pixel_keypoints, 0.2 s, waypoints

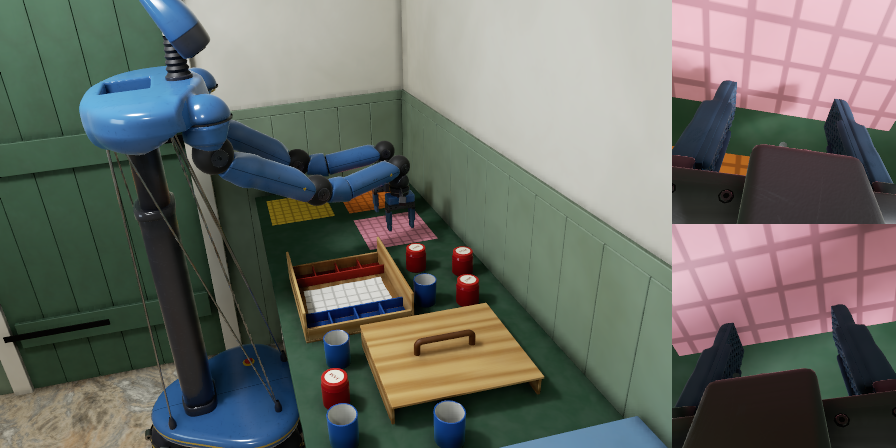R 229 5 2010, 8 90 44, 98 -15 15, 70. L 193 -66 2162, 8 90 44, -98 16 -15, 70. Base. Camera 955, -8 -90 -44

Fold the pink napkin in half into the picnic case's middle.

R562470508551518508575513508 L548444508539490508561484508 B500500500
